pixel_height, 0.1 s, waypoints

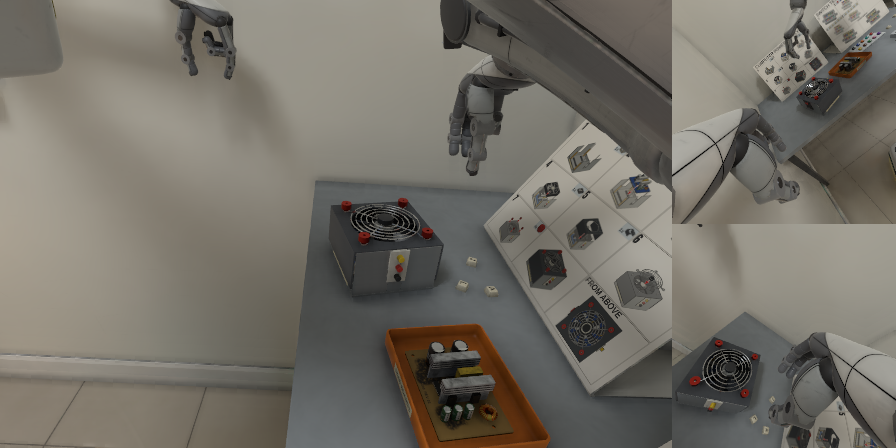R 193 199 553, 1 100 1, 5 -1 100, 49, tips 13 18 134, 25 83 135, 7 84 135, -11 43 71. L -225 166 831, 0 100 0, -100 0 9, 31, tips 13 -18 134, 16 -84 136, 7 -47 80, -11 -43 71. Base. Camera 438, 3 50 86, 100 -7 0

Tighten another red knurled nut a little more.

R469152243499493501501t500500500i500500500m500500500r500500500 L209069272500500500499t500500500i500500500m500500500r500500499 B501500500
